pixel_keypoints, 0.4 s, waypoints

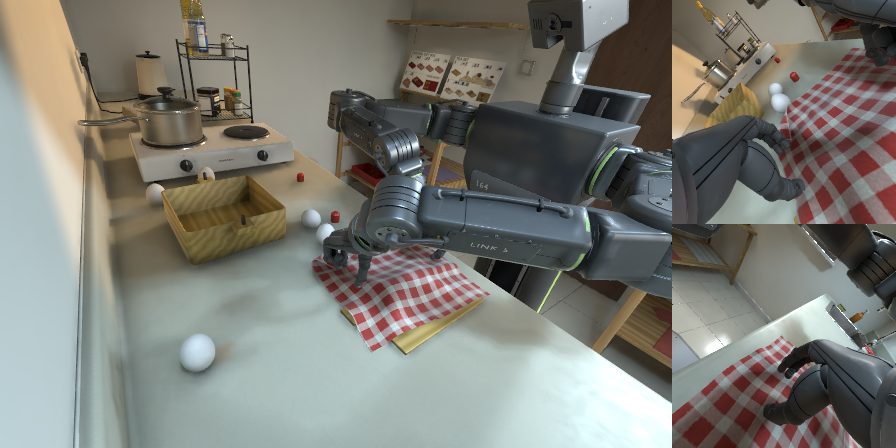R 178 46 644, -6 86 51, 68 41 -61, 42, tips 12 12 104, 20 66 105, 5 67 105, -9 34 55, -18 33 50. L 23 84 560, -8 85 53, 51 49 -71, 42, tips 13 -12 104, 20 -66 105, 5 -67 105, -8 -34 55, -18 -33 50. Base. Camera 403, 7 -85 -52

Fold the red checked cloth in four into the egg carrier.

R595470528569535527597558523t500500500i500500500m500500500l501500500 L516503534t500500500i500500500m500500500r499500500l500500501 B500500500
